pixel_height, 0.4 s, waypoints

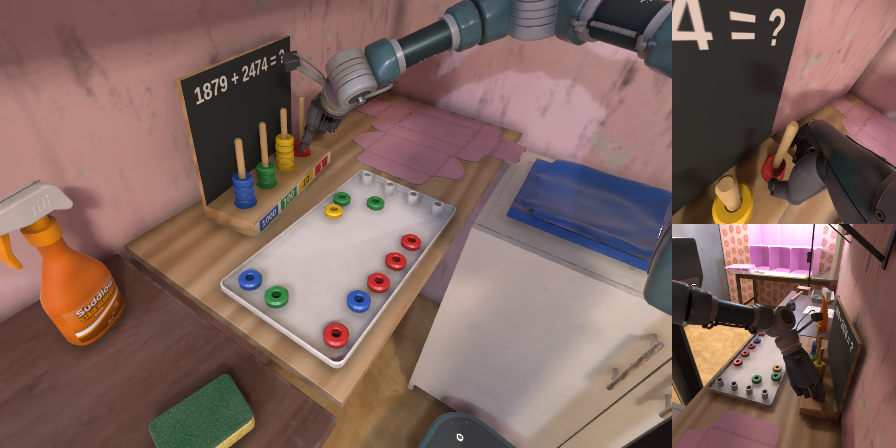R -43 390 734, -37 93 2, 5 0 100, 27, tips 15 18 124, 15 77 126, 6 44 74, -10 41 63, -22 41 57. Camera 457, 4 65 76, 100 -6 0

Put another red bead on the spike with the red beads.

R354165073500504500501t500499500i500500500m500500501r500499503l501498502
